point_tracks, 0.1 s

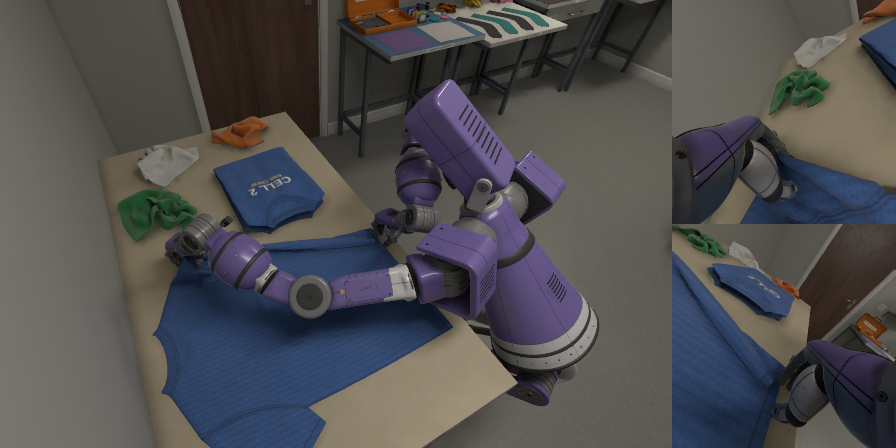R 138 42 1155, -6 63 78, -48 -70 53, 28, tips 15 26 124, 21 68 125, 4 68 125, -12 69 122. L -400 102 1068, -4 68 74, 87 39 -30, 33, tips 15 -24 125, 21 -71 125, 4 -72 125, -12 -70 122. Base. Camera 1697, 2 -69 -73
0: (387.7, 211.0, 1.062)
1: (385.4, 242.8, 1.143)
2: (376.8, 231.4, 1.168)
3: (0.015, 0.026, 0.124)
4: (0.021, 0.068, 0.125)
5: (0.004, 0.068, 0.125)
6: (-0.012, 0.069, 0.122)
10: (179.8, 231.1, 0.980)
11: (197.9, 263.6, 1.060)
12: (183.6, 255.7, 1.076)
13: (0.015, -0.024, 0.125)
14: (0.021, -0.071, 0.125)
15: (0.004, -0.072, 0.125)
16: (-0.012, -0.070, 0.122)
base: (0.000, 0.000, 0.000)

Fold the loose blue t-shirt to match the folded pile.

0: (387.8, 210.7, 1.061)
1: (385.6, 242.8, 1.142)
2: (376.7, 231.0, 1.168)
3: (0.015, 0.025, 0.124)
4: (0.021, 0.069, 0.125)
5: (0.004, 0.069, 0.125)
10: (179.7, 231.0, 0.980)
11: (198.2, 263.8, 1.060)
12: (183.2, 255.5, 1.077)
13: (0.015, -0.023, 0.125)
14: (0.021, -0.073, 0.125)
15: (0.004, -0.073, 0.125)
16: (-0.012, -0.071, 0.122)
